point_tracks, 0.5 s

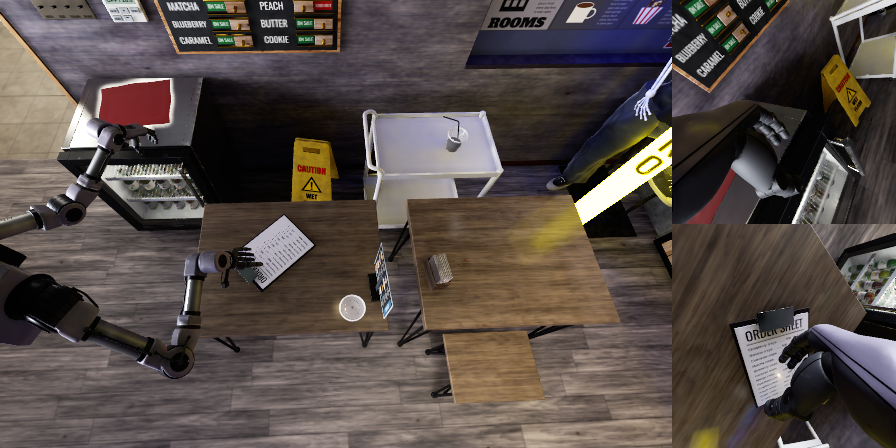R -315 152 1361, 79 7 61, -61 -1 79, 56, tips 15 11 125, 24 82 125, 5 82 125, -14 83 122, -36 83 109. L -812 -336 1513, -2 44 90, -52 76 -39, 56, tips 15 -11 124, 24 -82 126, 5 -82 125, -14 -83 122, -36 -83 109. Base. Camera 2200, 2 -45 -90
0: (223.7, 262.0, 1.288)
1: (258.3, 263.1, 1.331)
2: (250.0, 261.1, 1.391)
3: (0.015, 0.011, 0.125)
4: (0.024, 0.082, 0.125)
5: (0.005, 0.082, 0.125)
6: (-0.014, 0.083, 0.122)
7: (-0.036, 0.083, 0.109)
10: (133.4, 126.2, 1.405)
11: (140.7, 151.3, 1.498)
12: (153.5, 139.5, 1.527)
13: (0.015, -0.011, 0.124)
14: (0.024, -0.082, 0.126)
15: (0.005, -0.082, 0.125)
16: (-0.014, -0.083, 0.122)
17: (-0.036, -0.083, 0.109)
base: (0.000, 0.000, 0.000)

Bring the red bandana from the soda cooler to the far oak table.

0: (226.4, 244.3, 1.294)
1: (259.6, 252.5, 1.336)
2: (253.1, 244.1, 1.395)
4: (0.024, 0.081, 0.126)
5: (0.005, 0.081, 0.125)
10: (133.3, 126.0, 1.405)
11: (140.6, 151.2, 1.498)
12: (153.4, 139.4, 1.527)
17: (-0.035, -0.083, 0.109)
